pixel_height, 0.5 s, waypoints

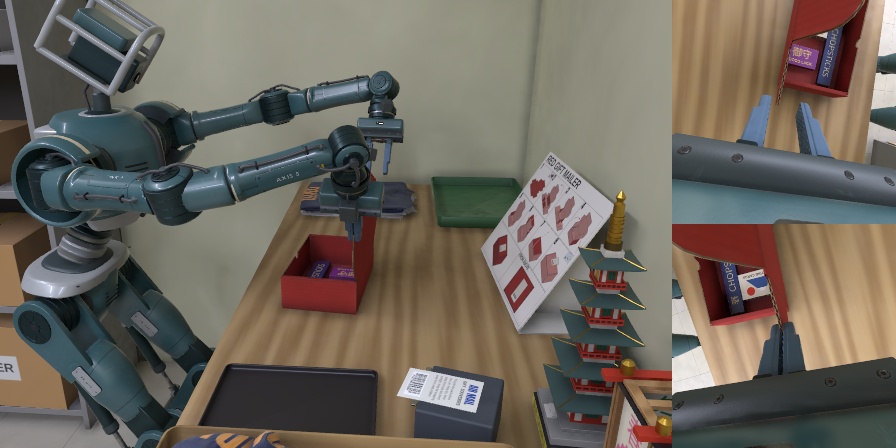R 32 419 1075, 6 90 44, 98 3 -20, 2. L 96 384 1415, -11 88 -46, -98 -1 20, 30. Base. Camera 617, 0 35 94, 100 1 0

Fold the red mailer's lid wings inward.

R354232199500500500499 L376184198505499501470 B500500500
